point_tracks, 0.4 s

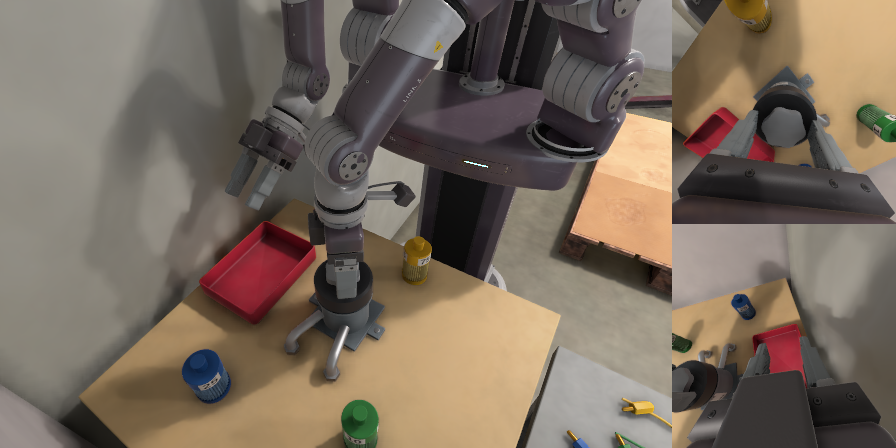R -157 -50 690, -48 88 4, -76 -44 49, 44. L 12 71 626, 4 70 71, 8 71 -70, 71. Base. Camera 625, -5 -70 -71
0: (276.5, 132.2, 0.685)
1: (255.8, 201.8, 0.674)
2: (231.6, 186.7, 0.706)
10: (340.6, 213.3, 0.541)
11: (345.8, 292.6, 0.594)
12: (340.3, 246.5, 0.658)
base: (0.000, 0.000, 0.000)

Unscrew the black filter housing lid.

0: (276.5, 132.2, 0.685)
1: (255.8, 201.7, 0.674)
2: (231.6, 186.6, 0.706)
10: (339.8, 213.7, 0.541)
11: (320.8, 285.7, 0.606)
12: (363.2, 253.2, 0.647)
